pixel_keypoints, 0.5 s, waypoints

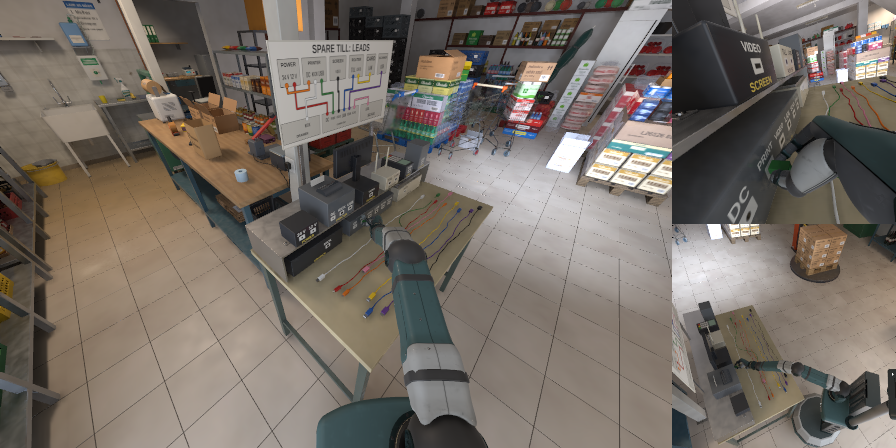R 149 -9 1145, -53 6 84, 74 -45 50, 0, tips 13 35 123, 17 60 126, 6 38 70. Base. Head -3 39. Camera 770, 0 -77 -63

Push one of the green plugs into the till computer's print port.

R544493500526498496530494503t500495500i500506500m500501500 B500500499
